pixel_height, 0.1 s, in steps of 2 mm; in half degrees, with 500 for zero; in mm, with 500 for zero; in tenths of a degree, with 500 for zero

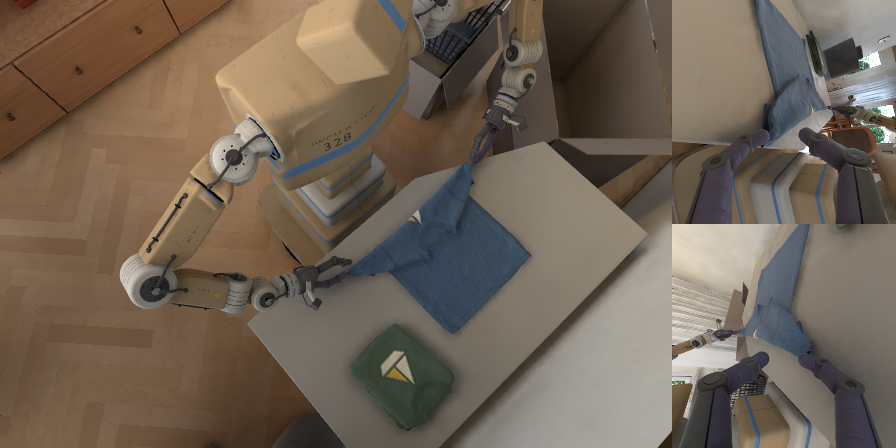R 5 1169 212, 85 42 33, -24 85 -46, 33, tips 0 -25 146, 0 25 147. L 379 1172 534, -45 42 -79, -49 -85 -18, 33, tips 0 25 146, 0 -25 146. Base. Camera 1941, -1 96 28, 100 2 0

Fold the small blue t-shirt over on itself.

R342268390509508509501t500500500i500500500 L476154388510492508501t500500500i500500500 B500500500
